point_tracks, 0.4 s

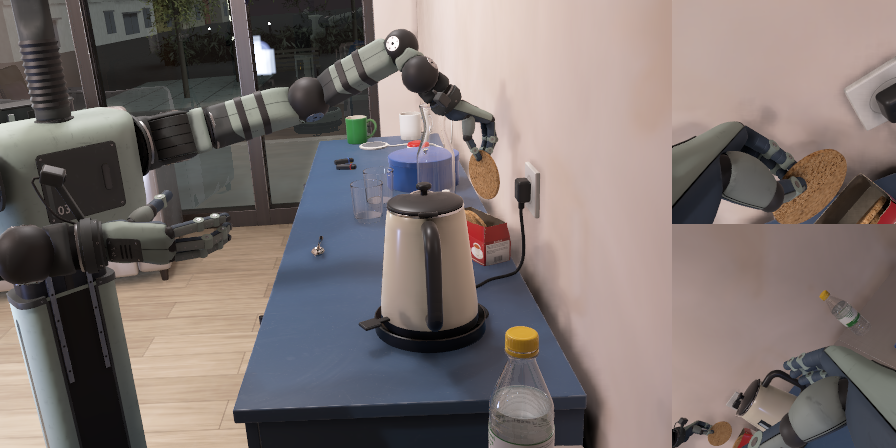R -179 -19 858, 57 -44 70, 82 34 -46, 81, tips 13 -10 103, 18 89 104, 3 90 105, -11 90 102. L 290 -137 1341, 19 97 17, -96 22 -19, 2, tips 13 -30 104, 18 -44 106, 4 -44 103, -10 -41 102. Camera 1390, -8 -94 -32
0: (117.7, 252.9, 0.774)
1: (164.5, 195.3, 0.881)
2: (222.6, 221.6, 0.835)
3: (0.013, -0.010, 0.103)
4: (0.018, 0.089, 0.104)
5: (0.003, 0.090, 0.105)
6: (-0.011, 0.090, 0.102)
10: (472.5, 92.7, 1.321)
11: (477.2, 154.6, 1.339)
12: (487.3, 152.4, 1.343)
13: (0.013, -0.030, 0.104)
14: (0.018, -0.044, 0.106)
15: (0.004, -0.044, 0.103)
16: (-0.010, -0.041, 0.102)

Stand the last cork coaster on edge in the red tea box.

0: (117.6, 253.1, 0.774)
1: (164.5, 195.4, 0.881)
2: (222.5, 221.6, 0.835)
10: (470.6, 111.6, 1.329)
11: (475.7, 172.0, 1.357)
12: (484.7, 169.6, 1.361)
13: (0.013, -0.040, 0.101)
14: (0.017, -0.036, 0.102)
15: (0.004, -0.042, 0.102)
16: (-0.010, -0.039, 0.101)
